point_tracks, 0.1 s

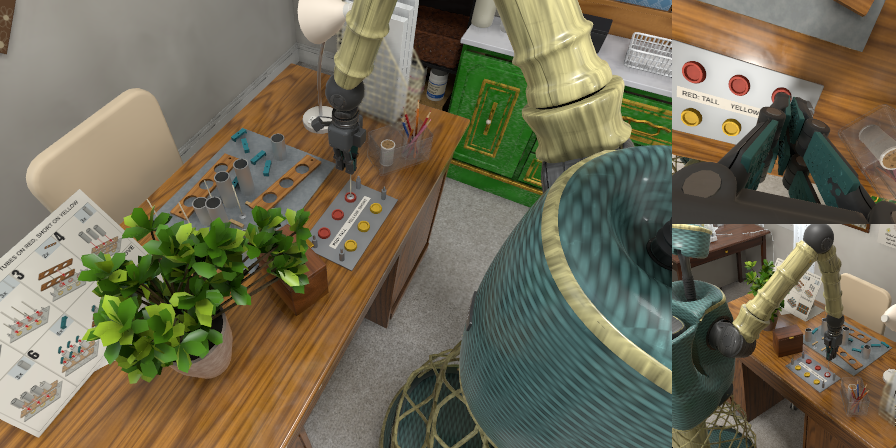R 27 -156 1119, 3 59 80, 51 -70 50, 2. Base. Camera 942, -3 -59 -80
0: (344.6, 128.6, 1.022)
1: (343.1, 166.4, 1.113)
2: (347.2, 161.2, 1.124)
base: (0.000, 0.000, 0.000)

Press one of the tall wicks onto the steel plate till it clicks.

0: (344.5, 131.1, 1.028)
1: (343.1, 168.2, 1.120)
2: (346.9, 163.4, 1.130)
